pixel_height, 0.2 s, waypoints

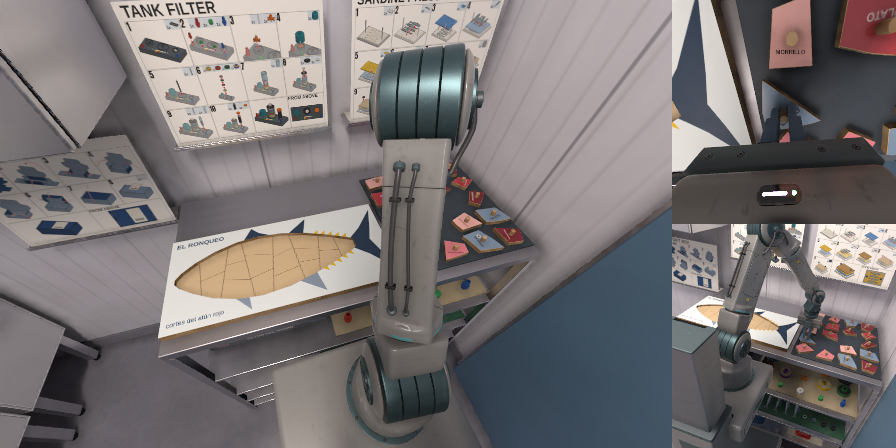R 211 603 494, 0 100 0, 96 0 28, 12. Base. Head -17 49. Camera 640, 0 75 66, 100 0 0

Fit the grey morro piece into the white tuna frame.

R407230046500500500488 B500500500
